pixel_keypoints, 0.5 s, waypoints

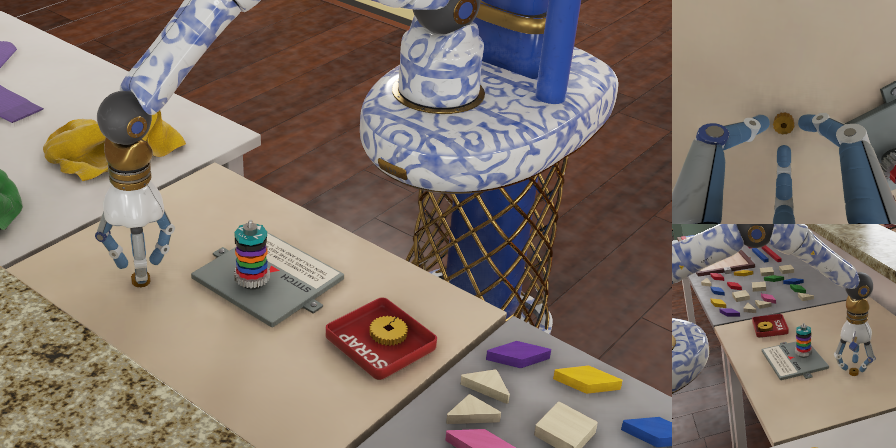R -299 61 1577, -2 83 56, 96 18 -22, 39, tips 0 -28 146, 24 14 146, -24 14 146. Base. Camera 980, 2 -83 -56

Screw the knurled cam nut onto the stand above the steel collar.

R298475507290567506320576507t500505500i495497500m505497500 B500500500
